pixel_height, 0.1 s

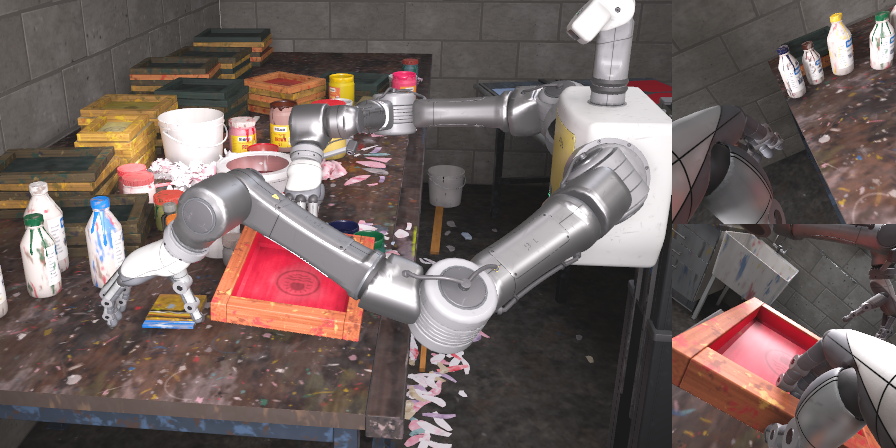R -57 593 1399, -2 99 -13, -12 -13 -98, 21, tips 16 32 133, 25 69 136, 7 69 136, -10 70 132. L -272 562 1052, 0 97 25, 100 2 -8, 104, tips 9 10 133, 25 -112 135, 7 -113 135, -11 -113 131. Camera 761, 0 37 93, 100 1 0

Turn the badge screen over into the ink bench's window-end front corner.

R309237166498500500485t501533487i497476490m499486493r499491497 L158309200500500500500
